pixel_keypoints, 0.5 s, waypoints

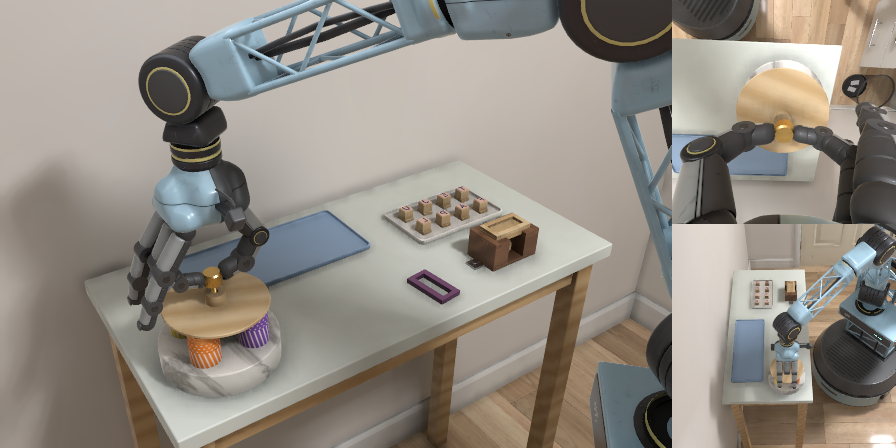R -165 74 930, 1 86 52, -85 28 -45, 19, tips 0 -22 157, 30 101 174, 0 20 159, -30 95 176. Camera 676, -1 -86 -52

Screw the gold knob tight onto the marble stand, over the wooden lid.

R370474507387586503370595510t500512494i500500500m500479489r500500500
